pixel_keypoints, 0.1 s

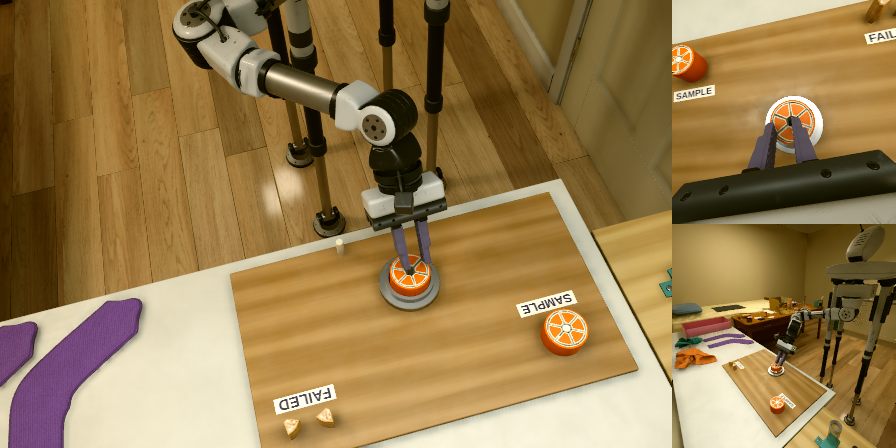R 119 50 1002, 22 87 44, -95 29 -10, 21. Camera 963, -8 -51 -85

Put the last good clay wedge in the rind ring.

R563442500593540500561555499
